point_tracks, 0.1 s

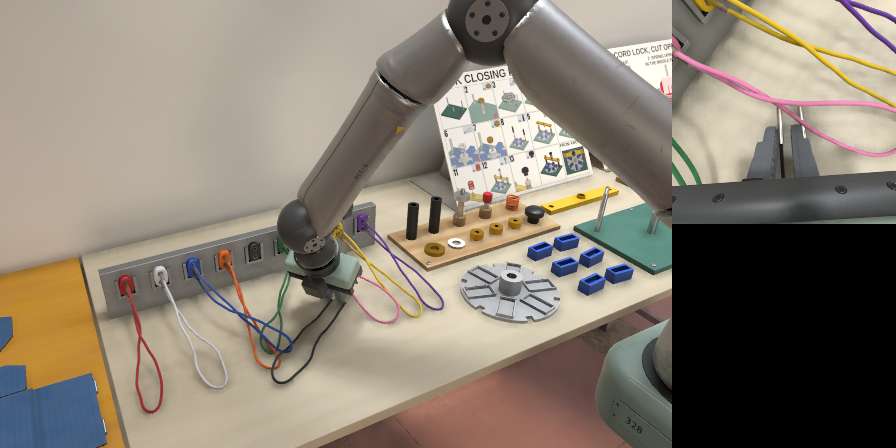R -2 119 989, 19 52 83, 90 24 -35, 13. Camera 606, 0 -87 -49
0: (319.2, 259.4, 0.889)
1: (325.1, 289.4, 0.994)
2: (342.5, 294.9, 0.983)

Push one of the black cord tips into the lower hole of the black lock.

0: (316.7, 259.0, 0.891)
1: (324.4, 290.0, 0.995)
2: (341.8, 295.0, 0.983)
